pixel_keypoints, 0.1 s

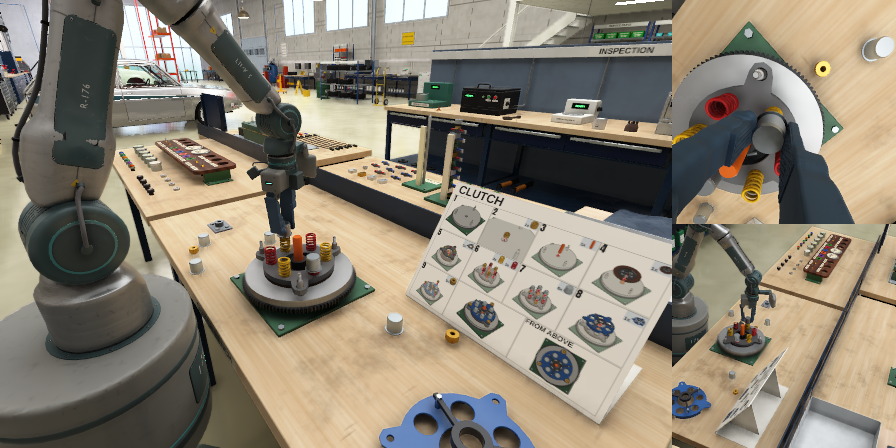R -120 1 855, 2 90 43, 40 -40 83, 30. Base. Camera 494, -1 -91 -42

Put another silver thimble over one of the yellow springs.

R447431502448503516453499487 B500500500
